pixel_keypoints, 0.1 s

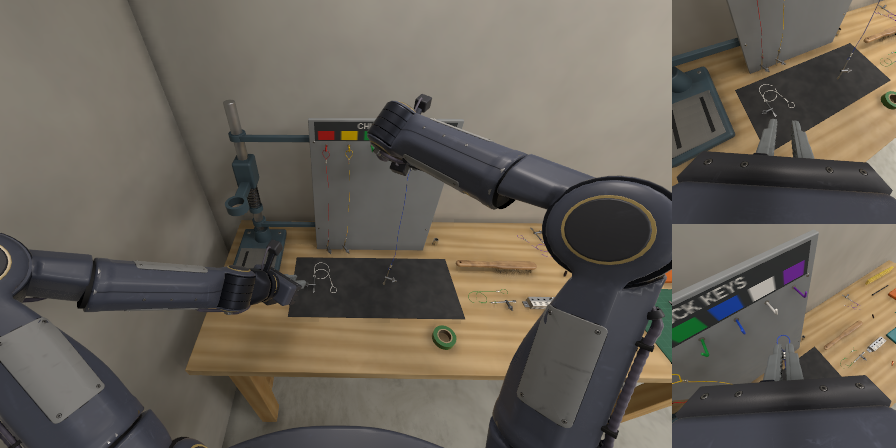R 183 -143 681, 39 7 92, 84 37 -39, 5. L -102 149 734, 40 13 91, 82 39 -42, 20. Base. Head 0 44. Camera 791, 0 -72 -69

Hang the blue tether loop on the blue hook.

R565385478567399483575402490 L432589500 E500500
